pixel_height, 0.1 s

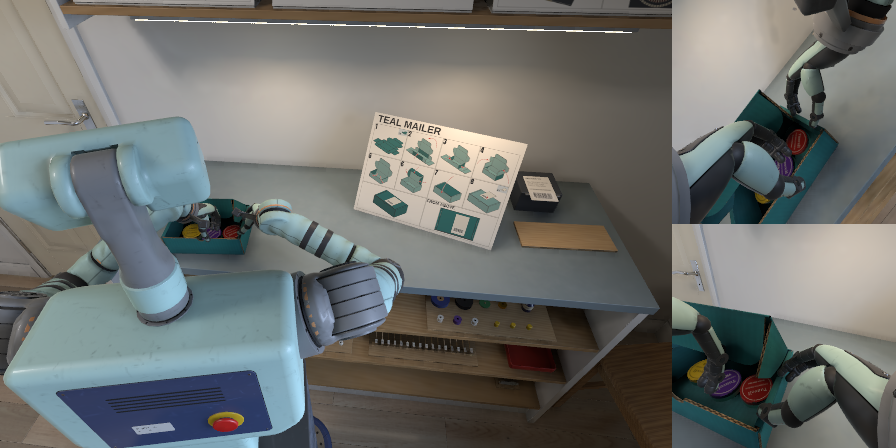R -263 744 741, -65 76 3, 9 3 100, 43, tips 17 13 104, 19 67 105, 4 70 105. L -337 719 692, -1 100 -7, -23 -7 -97, 29, tips 13 -19 105, 18 -60 105, 3 -61 105. Base. Camera 820, -1 71 71, 100 1 0

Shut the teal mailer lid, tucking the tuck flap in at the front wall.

R243226070499500499505t496497501i499503501m500500500 L210233101499500500501t500500500i500500500m500498500 B500500500
